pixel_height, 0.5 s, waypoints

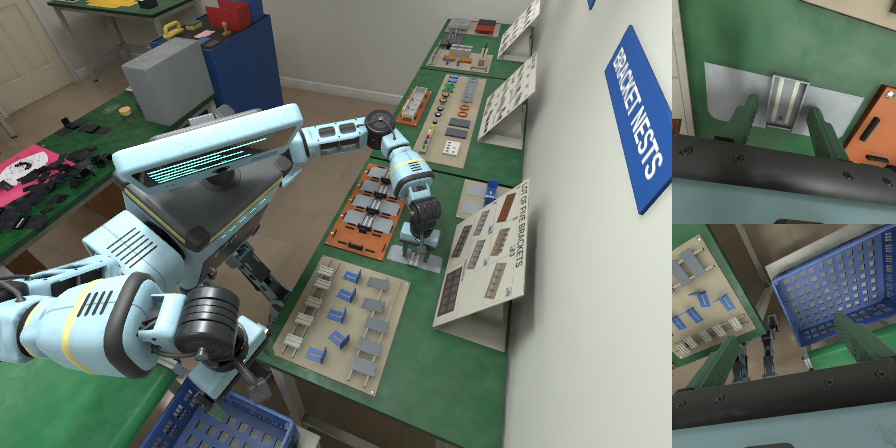R -173 612 212, 0 100 0, -54 0 -84, 110. L 232 909 702, 0 100 0, -93 0 37, 57. Base. Camera 923, -2 73 68, 100 3 0

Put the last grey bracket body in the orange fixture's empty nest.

R244379311 L414255011500500500474 B500500500
